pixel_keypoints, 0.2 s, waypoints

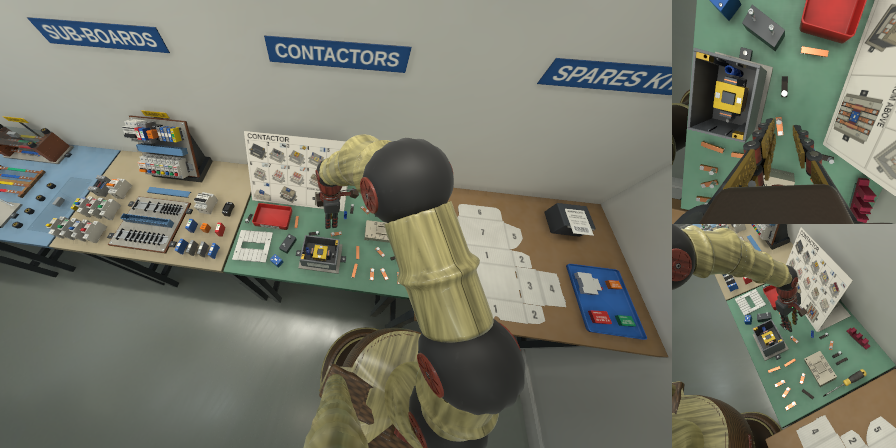R -22 -14 940, -2 48 88, -15 -87 47, 28. Camera 929, 0 -47 -88

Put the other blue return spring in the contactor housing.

R502453524502487522502472522
